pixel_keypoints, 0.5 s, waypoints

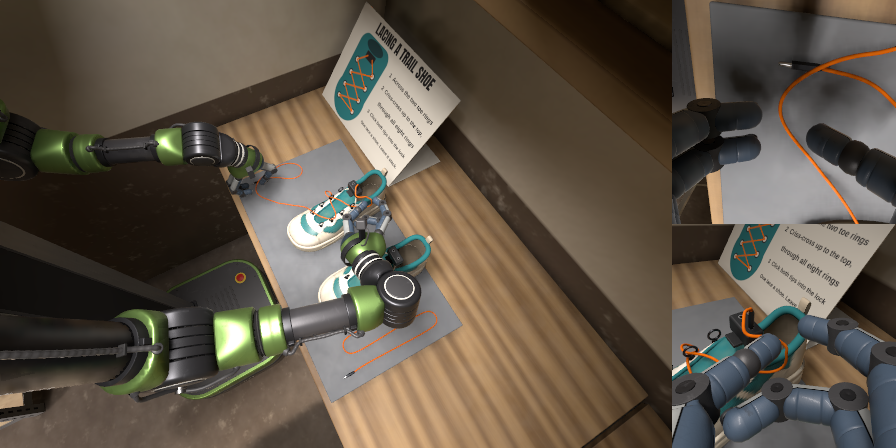R 72 -39 693, 16 -75 64, 97 -1 -25, 0, tips 0 -11 146, 12 18 147, -12 -21 98. L -227 -104 880, -1 42 91, 88 -43 21, 26, tips 0 22 129, 12 -21 131, -12 -21 131. Base. Camera 800, 0 -41 -91

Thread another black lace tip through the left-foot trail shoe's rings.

R525538500t500500500i500500500m500499500 L412418536430448533413460531t500500500i500500500m500500500 B500500500
